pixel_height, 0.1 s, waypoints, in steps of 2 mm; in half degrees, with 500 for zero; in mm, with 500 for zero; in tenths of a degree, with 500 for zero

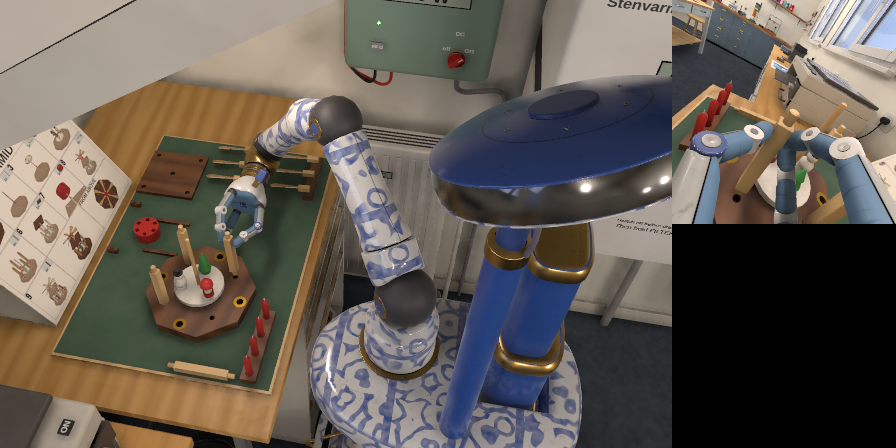R -219 1108 886, -28 9 -96, -96 1 28, 10, tips 0 -20 147, 6 7 144, -7 7 144. Base. Camera 2062, 0 77 64, 100 0 0

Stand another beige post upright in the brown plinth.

R226238474500500499490t500514494i493491494m507491494 B500500500
